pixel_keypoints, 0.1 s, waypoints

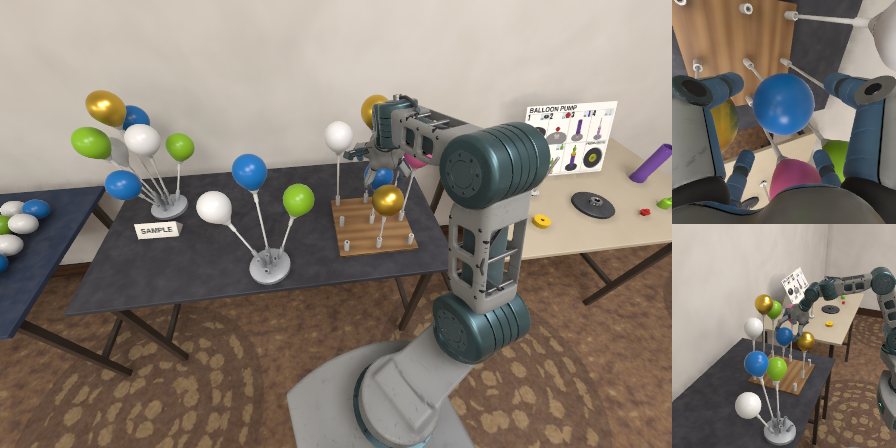R 135 -173 840, 7 20 98, 53 -84 13, 120, tips 0 -70 157, 69 0 157, 0 69 158, -69 0 157. Base. Camera 1564, 0 -66 -75

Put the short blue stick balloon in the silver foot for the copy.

R545395548529448541552392542t500500500i502500500m500500500r498500500 B500500499
